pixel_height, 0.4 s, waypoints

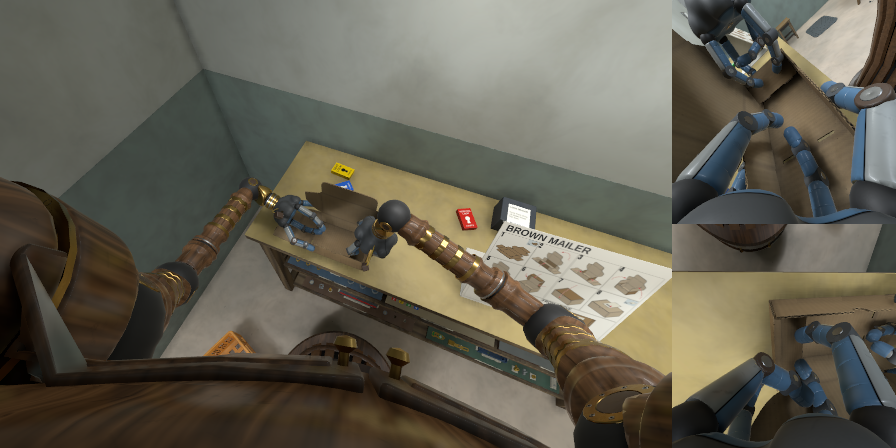R 104 854 387, -14 98 14, -37 -18 91, 0, tips 0 34 122, 35 -1 178, 0 37 179, -38 -1 179. L -59 867 464, 85 35 -39, -38 -10 -92, 130, tips 0 79 180, 15 0 179, -5 -71 178, -13 0 177. Base. Camera 916, 0 87 49, 100 0 0

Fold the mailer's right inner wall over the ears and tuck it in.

R366249043495501482500i504500502m500500500r500500500 L319230046498500495485t500490500i500500500m500512499r491500503 B500500500
